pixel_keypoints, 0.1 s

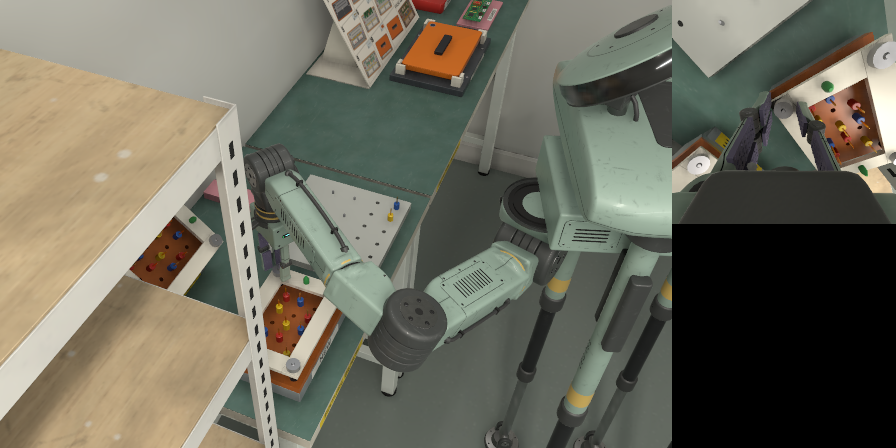R -110 80 1361, 1 71 71, 58 58 -58, 34. Base. Camera 1094, 0 -71 -71

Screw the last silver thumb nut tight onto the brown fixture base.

R438493498 B500500500
